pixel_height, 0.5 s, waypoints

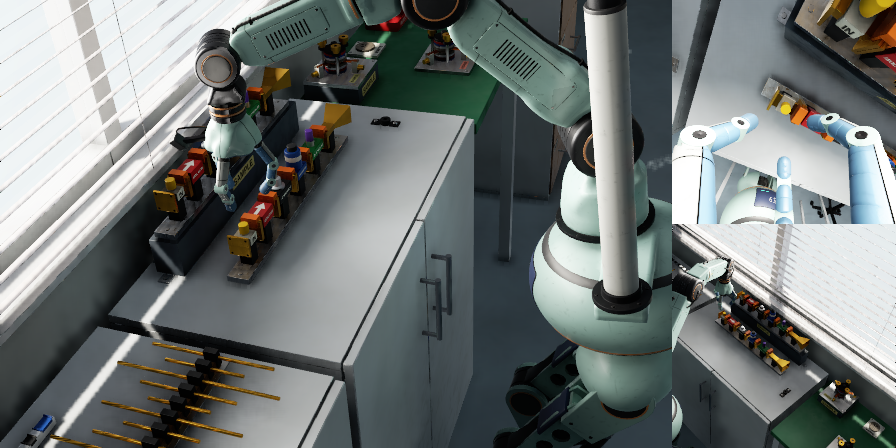R -236 834 1286, -1 100 1, 35 -1 94, 62, tips 0 -41 146, 33 19 146, -33 19 146. Base. Camera 1002, -5 58 81, 100 9 0

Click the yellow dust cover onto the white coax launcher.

R283170221499500499498t500503500i501500500m500500500 B500500500
